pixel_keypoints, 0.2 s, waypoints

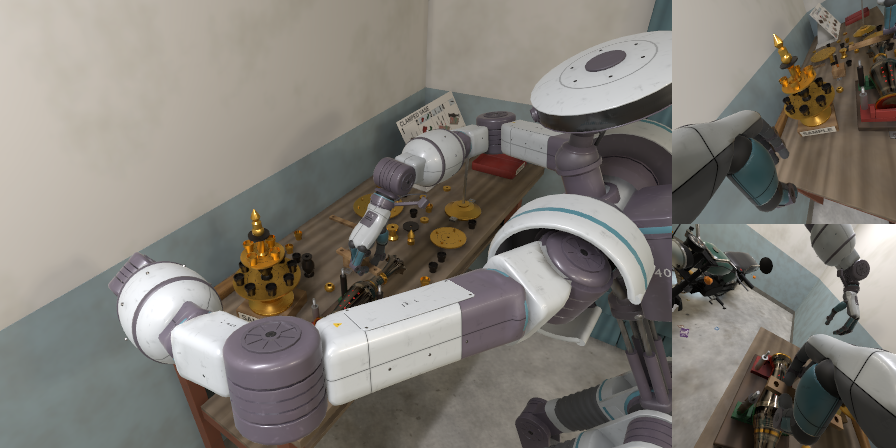R 85 118 1254, 3 84 54, -74 38 -56, 6, tips 24 39 133, 27 74 135, 9 56 78. L -330 224 1111, 7 83 55, 1 55 -83, 43, tips 21 -26 153, 30 -89 155, 5 -90 155. Base. Camera 983, -7 -83 -56

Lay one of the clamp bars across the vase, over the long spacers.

R532514495534569494531574496t501507498i501493497m500500500 L345583500355659497361627502t500500500i500500500m500500500 B500500500
